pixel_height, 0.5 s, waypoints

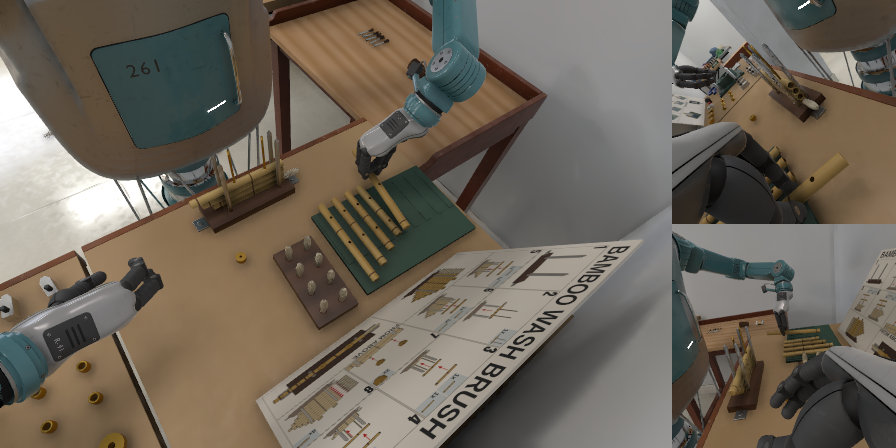R -236 453 202, -22 65 73, 96 0 29, 28, tips 15 26 124, 24 68 126, 6 68 125. L 115 533 467, -1 100 -1, 86 1 50, 1, tips 15 -35 124, 16 -58 126, 6 -44 69. Base. Camera 586, 7 84 54, 100 -9 0

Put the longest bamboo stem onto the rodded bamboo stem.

R116274133t500500500i500500500m500500500 L325144134500577500499t502484495i502516494m500500496 B500500500
